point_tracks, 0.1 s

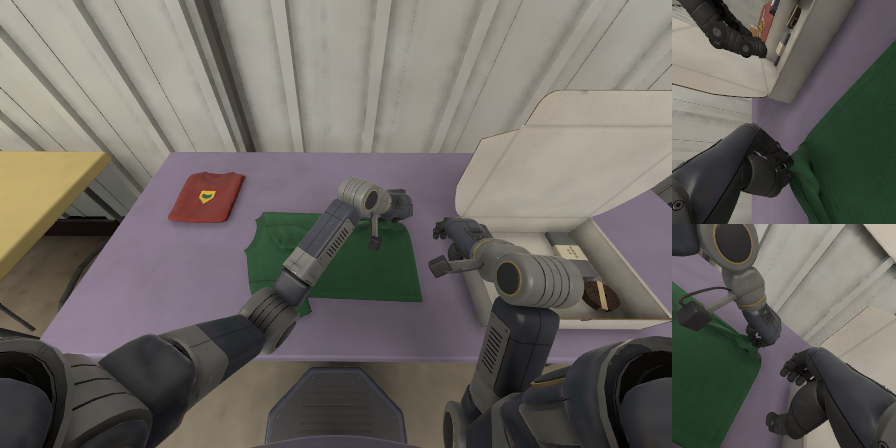R 238 58 542, 1 43 90, 1 -90 43, 55, tips 15 12 124, 21 82 125, 4 82 125, -12 82 122, -27 84 109. L 162 -21 703, 1 17 98, -99 10 -1, 0, tips 15 -38 125, 21 -53 126, 5 -48 126, -13 -47 122, -28 -49 110. Base. Camera 611, 0 -61 -79
0: (467.4, 226.4, 0.433)
1: (444.3, 265.1, 0.526)
2: (438.3, 233.5, 0.558)
3: (0.015, 0.012, 0.124)
4: (0.021, 0.082, 0.125)
5: (0.004, 0.082, 0.125)
6: (-0.012, 0.082, 0.122)
7: (-0.027, 0.084, 0.109)
10: (401.6, 205.8, 0.584)
11: (387.3, 216.2, 0.702)
12: (394.1, 215.5, 0.703)
13: (0.015, -0.038, 0.125)
14: (0.021, -0.053, 0.126)
15: (0.005, -0.048, 0.126)
16: (-0.013, -0.047, 0.122)
17: (-0.028, -0.049, 0.110)
base: (0.000, 0.000, 0.000)

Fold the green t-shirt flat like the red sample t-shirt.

0: (467.3, 226.4, 0.433)
1: (444.3, 265.1, 0.526)
2: (438.2, 233.4, 0.558)
6: (-0.013, 0.082, 0.121)
10: (402.8, 214.1, 0.585)
11: (388.1, 220.5, 0.704)
12: (394.9, 220.1, 0.704)
13: (0.021, -0.080, 0.100)
14: (0.019, -0.028, 0.113)
15: (0.005, -0.035, 0.118)
17: (-0.028, -0.050, 0.110)
